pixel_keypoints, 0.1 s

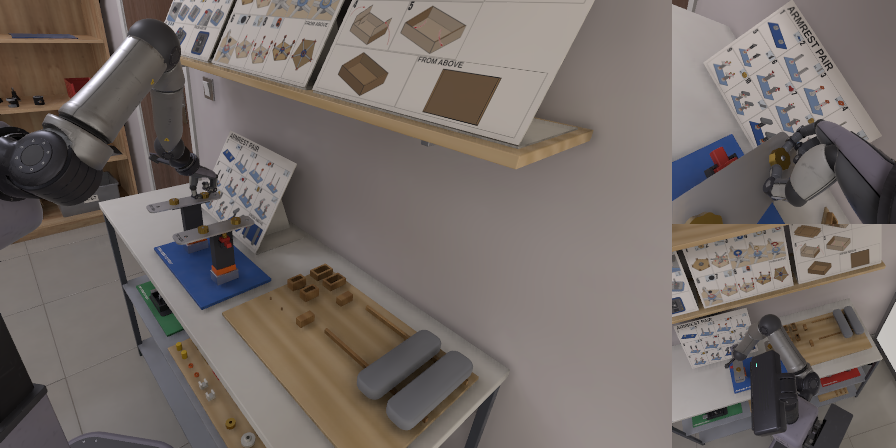R -379 -78 1129, -6 88 48, 59 -36 73, 11, tips 14 22 91, 15 54 92, 5 37 54, -8 34 49. Base. Camera 655, 5 -88 -47

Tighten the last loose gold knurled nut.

R364400498365459505372458490t500507496i500492496m500500500r500500499 B500500500
